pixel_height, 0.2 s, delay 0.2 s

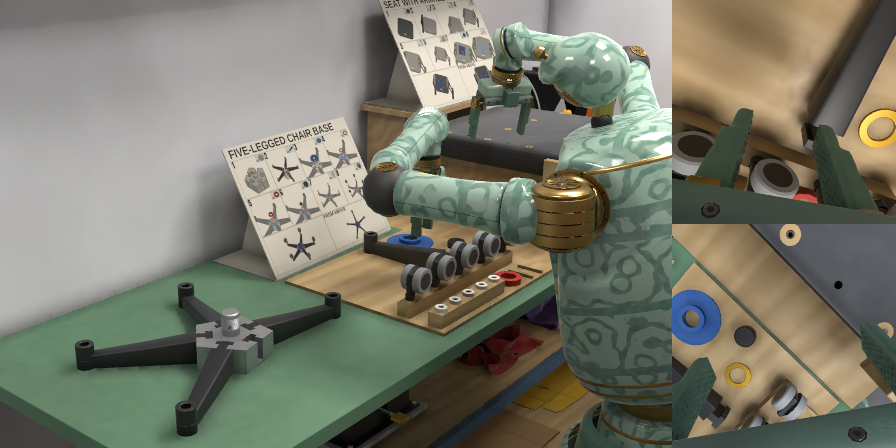R 367 484 2080, -7 97 22, 95 0 30, 110. L 182 636 1848, -1 100 -1, 49 1 87, 47. Base. Camera 758, 0 32 95, 100 0 0

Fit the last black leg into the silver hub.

R496129273500500500500 L436224113500522500500 B500500500
